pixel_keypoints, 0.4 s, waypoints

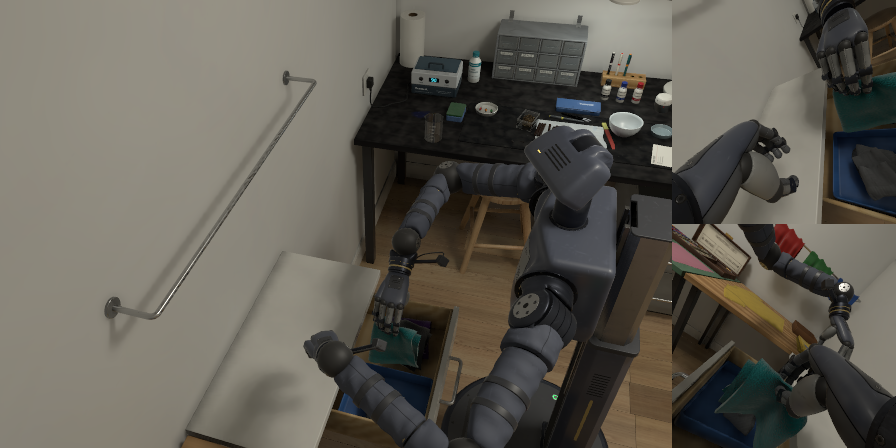R 150 263 1523, -7 94 34, -32 31 -90, 6, tips 16 42 121, 20 63 125, 4 62 125, -13 59 122, -27 59 109. L -11 327 1421, 3 68 73, 29 70 -66, 35, tips 15 -22 125, 21 -71 126, 4 -72 125, -13 -72 122, -28 -74 110. Base. Camera 1458, -6 -73 -68

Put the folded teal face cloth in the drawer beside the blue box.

R562598504559660500556665505t502513495i500488496m500494498r500500500l500501500 L492664500t500500500i500500500m500500500r500500500l500500500 B500500500
